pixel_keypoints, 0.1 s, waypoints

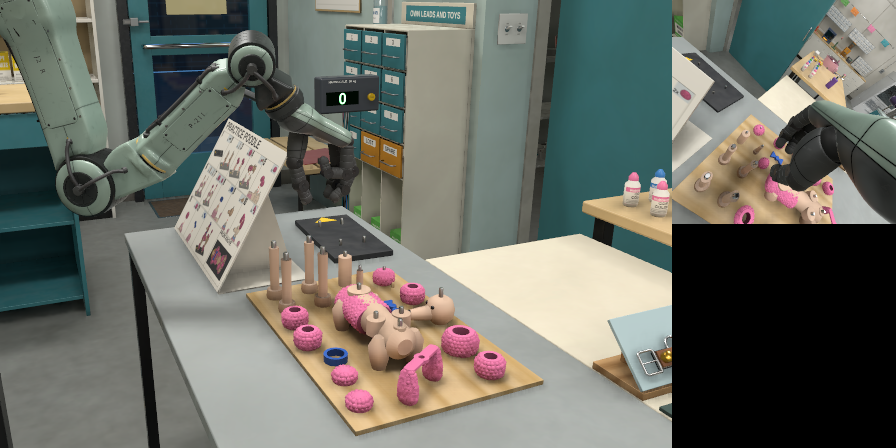R -29 -55 1180, 0 95 31, 88 -14 45, 29, tips 20 32 148, 31 80 150, 8 81 150, -13 48 80. Camera 1327, 0 -95 -32

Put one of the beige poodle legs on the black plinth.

R479355517466459516494454518t500499500i500500500m500500500r500500500
